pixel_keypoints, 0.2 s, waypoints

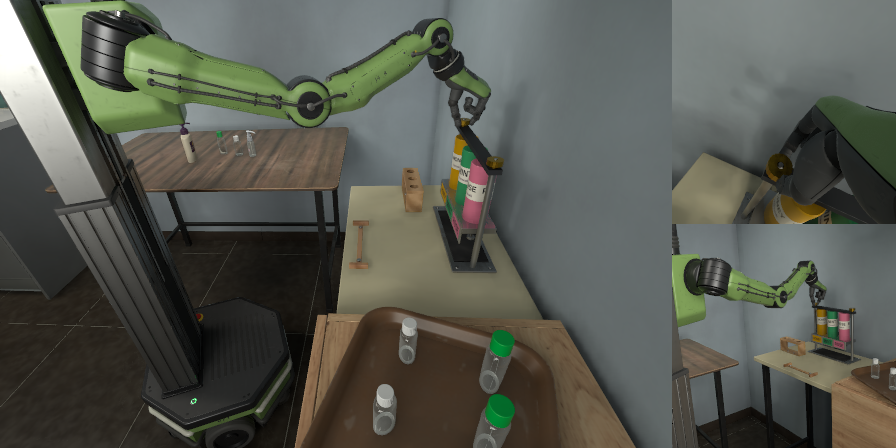R 314 -253 820, 7 70 71, 99 1 -11, 7, tips 7 33 123, 16 65 125, 7 45 63, -10 43 56. Base. Camera 1292, -6 -84 -55

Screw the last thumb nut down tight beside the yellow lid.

R637270501622345501630344502t520541478i508460477m500500500r500500500 B500500500
